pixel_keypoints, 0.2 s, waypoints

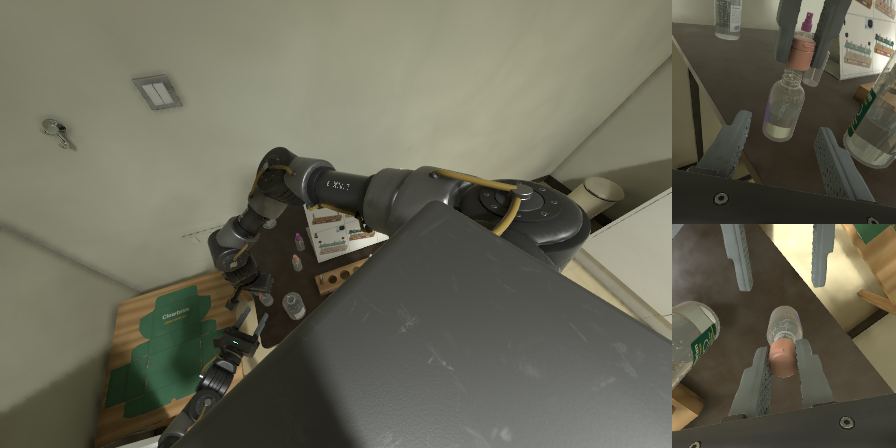R -256 234 767, 0 58 81, -99 -11 8, 22. L -275 312 774, 30 -63 72, 95 25 -17, 57. Base. Head -44 54. Camera 864, 0 -58 -81

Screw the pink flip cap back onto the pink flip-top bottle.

R414580500430601501420599500 L403676522 B500500500 E501500
